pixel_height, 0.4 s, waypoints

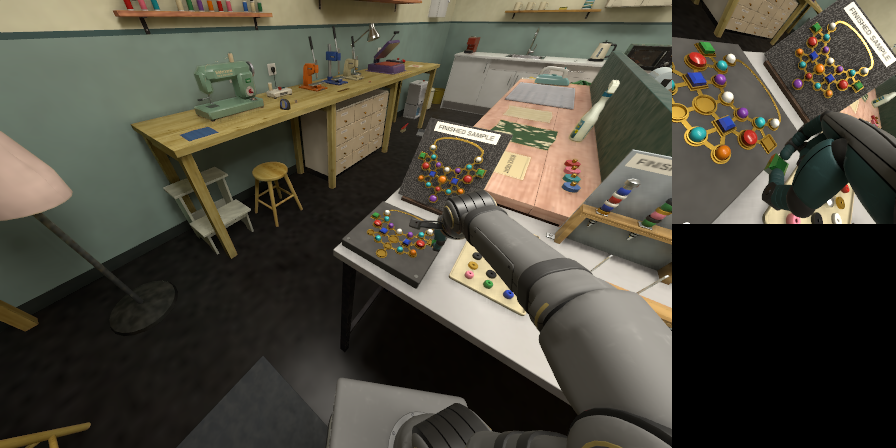R 256 426 390, 0 100 0, 42 0 91, 7, tips 14 24 91, 15 50 92, 6 37 53. Base. Head 8 42. Camera 528, 0 68 74, 100 0 0

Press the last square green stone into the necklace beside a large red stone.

R435236065501520500493t501510496i502491495m500500501 B500500500
